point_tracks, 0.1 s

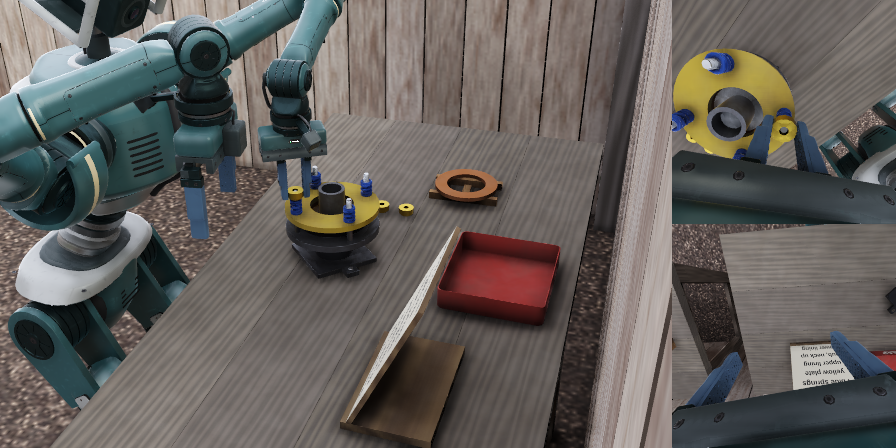R -154 -25 1125, 2 86 51, 18 -50 85, 110. L -72 -59 1556, 3 86 51, -98 13 -16, 27. Base. Camera 898, -3 -86 -51
0: (204.7, 116.4, 1.064)
1: (197.6, 229.7, 1.070)
2: (227.9, 180.0, 1.180)
10: (290.6, 127.1, 1.495)
11: (281.0, 191.3, 1.552)
12: (307.5, 187.9, 1.560)
base: (0.000, 0.000, 0.000)

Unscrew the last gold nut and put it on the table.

0: (204.7, 116.3, 1.064)
1: (197.7, 229.5, 1.070)
2: (227.9, 179.9, 1.180)
10: (290.6, 126.7, 1.494)
11: (284.9, 193.0, 1.544)
12: (303.4, 185.3, 1.567)
